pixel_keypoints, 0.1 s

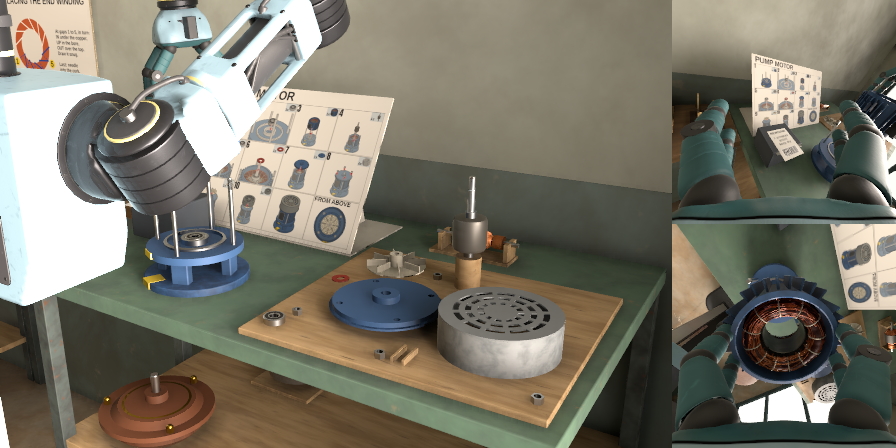R -225 -196 1122, 7 94 34, 87 -23 45, 103, tips 19 -58 132, 19 61 131, -19 61 131, -19 -58 132. L -513 -223 1336, 93 -5 35, 35 -2 -94, 112, tips 19 66 131, 19 -66 131, -19 -66 131, -19 66 131. Base. Camera 472, -1 -95 -32

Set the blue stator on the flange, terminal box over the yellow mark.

R334187503311315505377299502t499535501i500443496m500444497r500553496 L153318499223309499223328499 B500500500
